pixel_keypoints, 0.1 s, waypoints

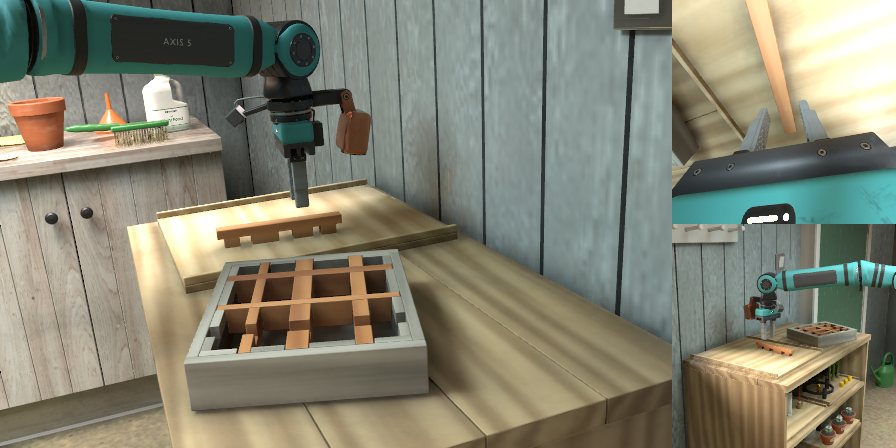R -58 -45 1062, 8 95 30, -21 -28 94, 42. Camera 348, -8 -95 -30

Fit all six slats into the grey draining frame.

R457377508468495508462480508
